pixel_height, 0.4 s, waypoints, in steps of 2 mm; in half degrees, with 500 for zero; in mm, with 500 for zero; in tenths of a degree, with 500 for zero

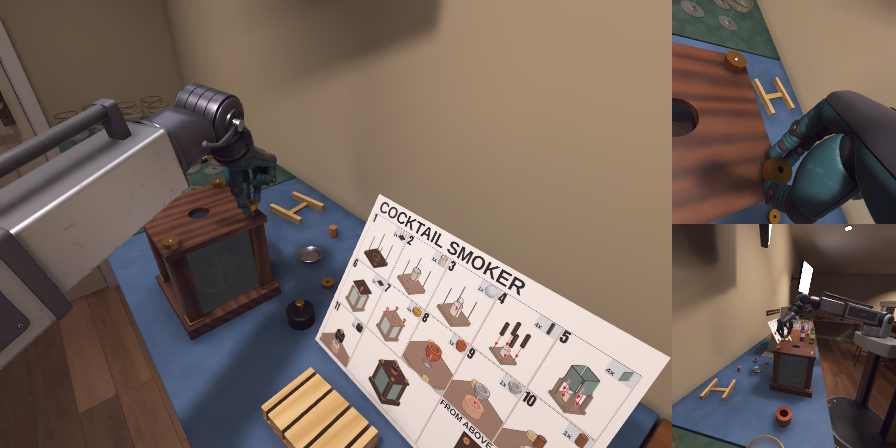R -168 365 616, 0 100 1, 14 -1 99, 19, tips 14 28 122, 24 61 123, 6 63 123, -8 29 64, -17 31 56. Base. Camera 1457, -1 56 83, 100 2 0

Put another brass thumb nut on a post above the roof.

R249204542500500500486t503526490i497486496m499486494r500500498l500500501 B500500500
